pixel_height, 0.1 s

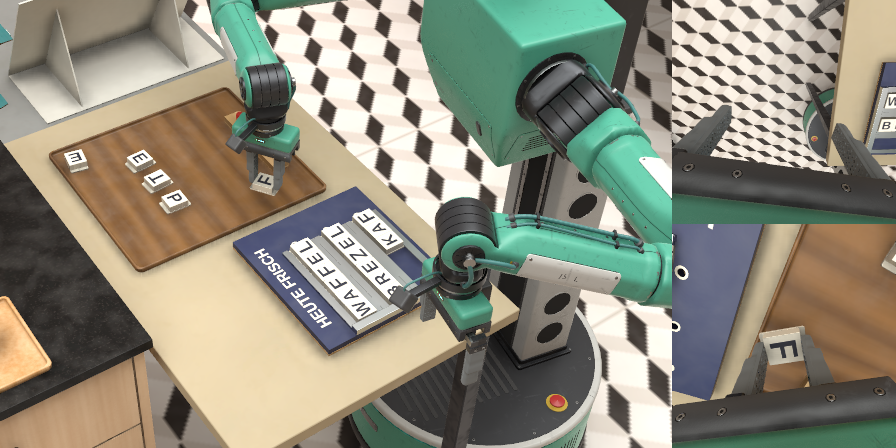R -73 1353 1515, -1 100 -1, -93 0 36, 37. L 200 1169 983, 1 100 0, -40 0 92, 110. Base. Camera 1421, 3 69 72, 100 -4 0

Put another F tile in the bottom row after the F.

R301182068500452499491 L447342252 B500500500
